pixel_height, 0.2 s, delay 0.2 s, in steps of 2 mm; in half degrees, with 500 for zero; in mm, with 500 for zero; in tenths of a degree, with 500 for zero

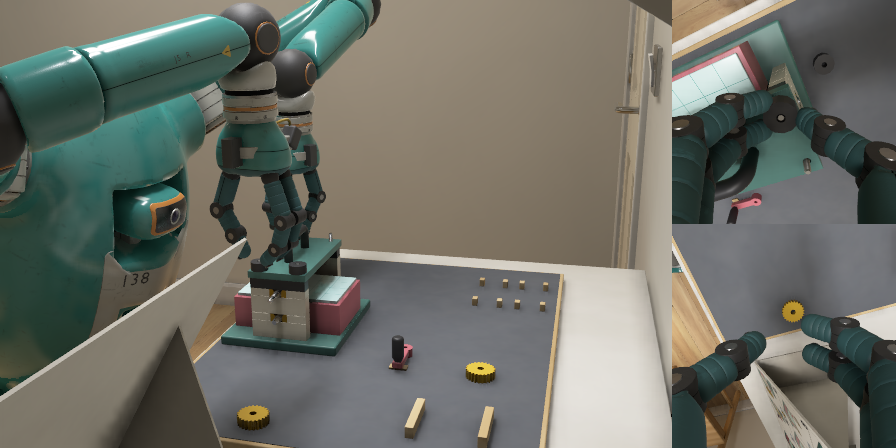R -95 275 886, 0 100 0, 86 0 -51, 24, tips 0 -21 146, 12 20 146, -12 20 147. L -68 343 1210, 0 100 0, 68 0 73, 15, tips 0 16 145, 12 -16 147, -12 -15 147. Base. Camera 1285, -1 27 96, 100 2 0

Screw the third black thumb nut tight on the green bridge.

R257247505500500500501t500500500i500500500m500500500 L297226471500569500485t500485493i500513495m500513495 B500500500
